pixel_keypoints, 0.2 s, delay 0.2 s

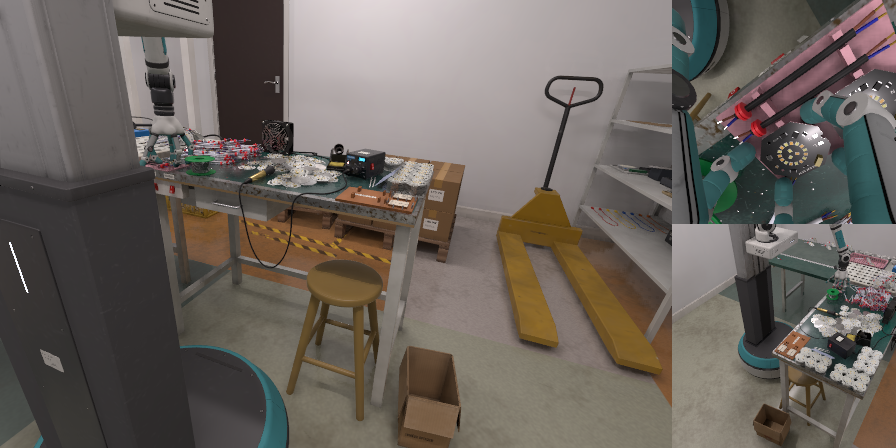R -562 -213 1121, -7 93 37, 34 -32 88, 128, tips 0 -110 137, 33 -10 147, 32 43 146, -32 43 146, -33 -11 147. Base. Camera 1047, 6 -92 -39

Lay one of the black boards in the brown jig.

R330351501317411506350401497t500501500i500500499m500500500r500500500l499500500 B500500500
